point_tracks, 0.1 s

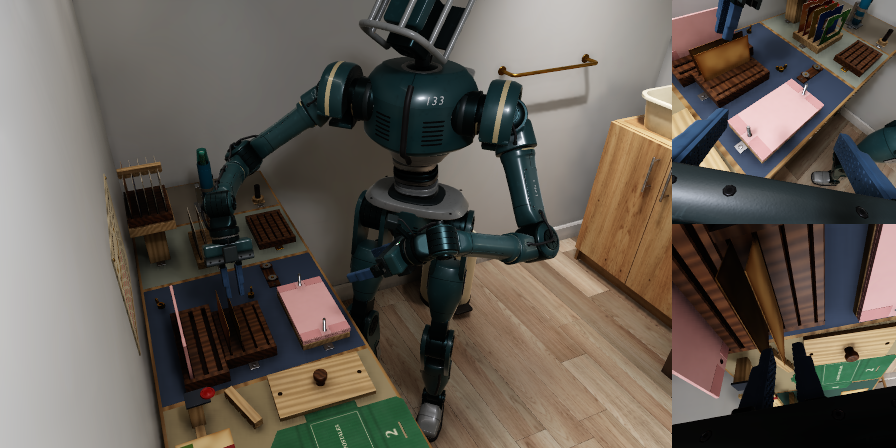R -239 160 1275, 15 98 12, 93 -18 33, 19. L 68 93 1240, -72 27 63, 50 -42 75, 110. Base. Camera 980, -1 -84 -55
0: (225.2, 240.9, 1.261)
1: (225.7, 292.3, 1.268)
2: (242.0, 288.7, 1.281)
10: (406.9, 251.0, 1.164)
11: (377.3, 250.3, 1.289)
12: (351.1, 277.3, 1.191)
base: (0.000, 0.000, 0.000)

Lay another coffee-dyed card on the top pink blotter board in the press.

0: (219.8, 243.3, 1.260)
1: (221.6, 294.8, 1.268)
2: (237.9, 290.8, 1.280)
10: (407.0, 250.9, 1.164)
11: (377.4, 250.2, 1.289)
12: (351.2, 277.2, 1.191)
